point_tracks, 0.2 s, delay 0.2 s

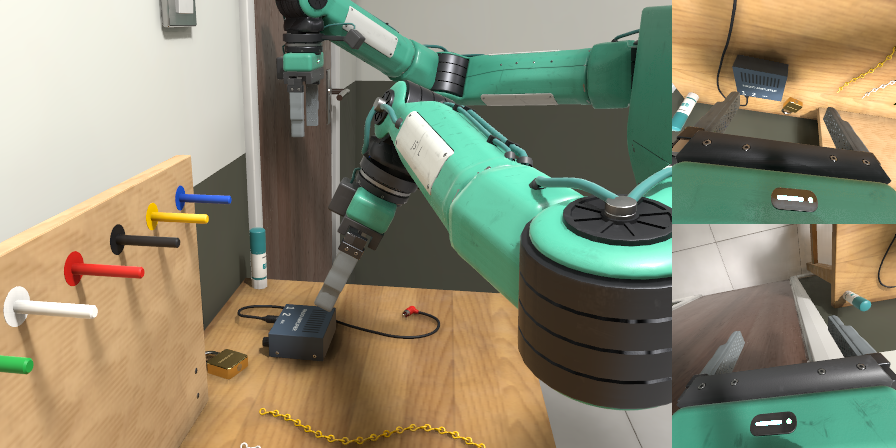R -53 -173 1115, 1 95 30, -16 30 -94, 110. L 0 64 765, -42 84 34, -17 29 -94, 110. Camera 406, 0 -95 -30
0: (303.0, 51.7, 1.079)
1: (311.8, 117.7, 1.176)
2: (296.2, 129.3, 1.054)
10: (379.5, 190.3, 0.724)
11: (325.1, 299.1, 0.703)
12: (343.4, 258.1, 0.826)

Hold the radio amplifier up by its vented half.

0: (303.6, 51.7, 1.079)
1: (312.2, 117.7, 1.176)
2: (296.7, 129.2, 1.054)
10: (393.4, 228.5, 0.780)
11: (329.3, 322.0, 0.760)
12: (346.1, 280.0, 0.882)
